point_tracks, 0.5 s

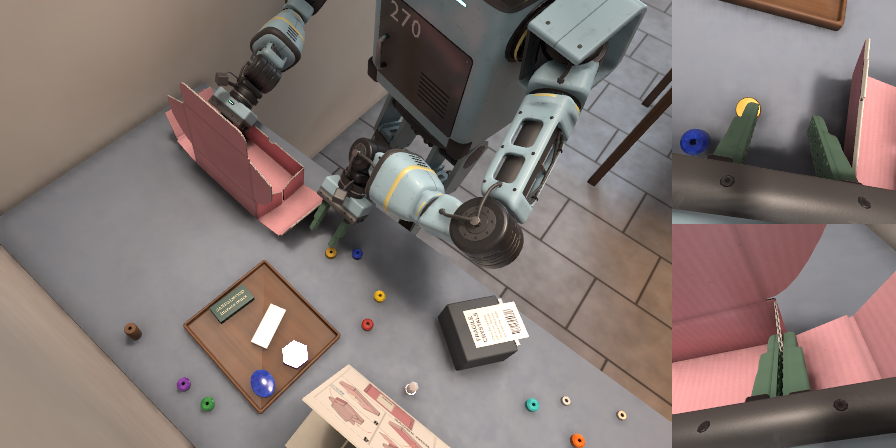R -311 -203 1169, -64 77 2, -73 -62 30, 2. L -26 19 1079, -47 75 46, -71 -63 31, 48. Base. Camera 976, 8 -51 -86
0: (238.4, 101.3, 1.166)
1: (210.0, 142.1, 1.166)
2: (204.1, 137.0, 1.172)
10: (349.3, 189.7, 1.024)
11: (312.8, 222.0, 1.090)
12: (334.1, 241.5, 1.068)
base: (0.000, 0.000, 0.000)

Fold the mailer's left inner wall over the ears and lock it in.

0: (239.0, 103.3, 1.172)
1: (210.0, 143.3, 1.171)
2: (204.7, 138.7, 1.177)
10: (336.3, 179.5, 1.041)
11: (300.0, 210.5, 1.107)
12: (320.7, 230.1, 1.088)
